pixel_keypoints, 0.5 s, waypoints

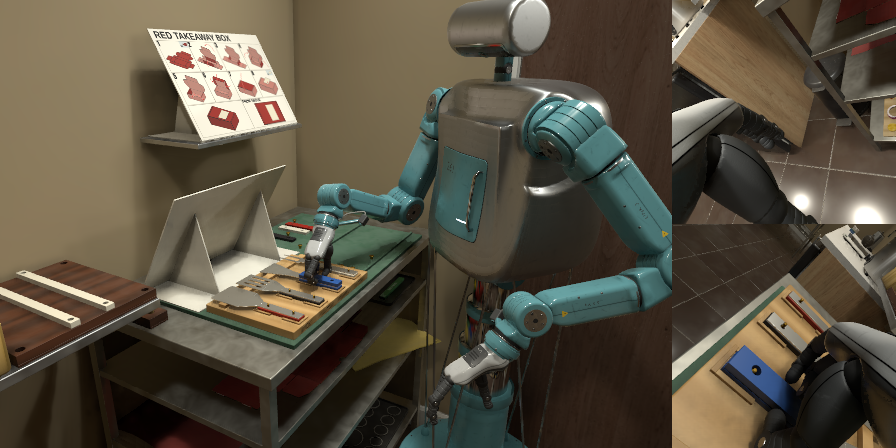R -42 145 1221, -1 95 31, -47 27 -84, 19, tips 17 23 107, 17 70 107, 7 44 74. L 235 349 922, 0 95 32, 96 -8 25, 96, tips 15 12 123, 21 -106 124, 4 -106 125. Base. Camera 1432, 0 -95 -32

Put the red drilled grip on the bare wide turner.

R478475541484538542475546538t500500500i500500501m500500499 L628691500 B501501500
